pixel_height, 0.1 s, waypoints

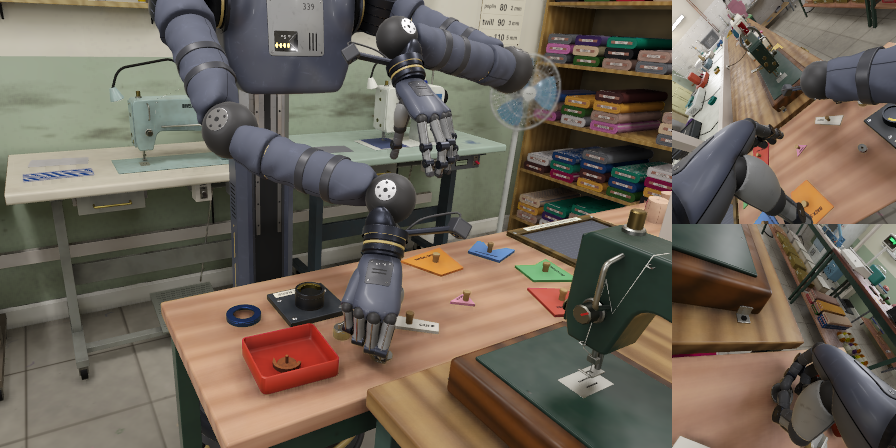R 81 432 611, 0 100 0, -22 0 -97, 0, tips 18 37 106, 19 53 107, 7 43 70, -9 41 62, -21 39 55. L 141 221 876, 0 100 0, -44 0 90, 96, tips 15 12 123, 21 -106 124, 4 -106 125, -13 -107 122, -28 -104 102. Camera 434, 1 36 93, 100 -4 0

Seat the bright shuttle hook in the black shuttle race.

R380353004500500500500t500502499i500497499m500500497r499500497l500500499 L412160213
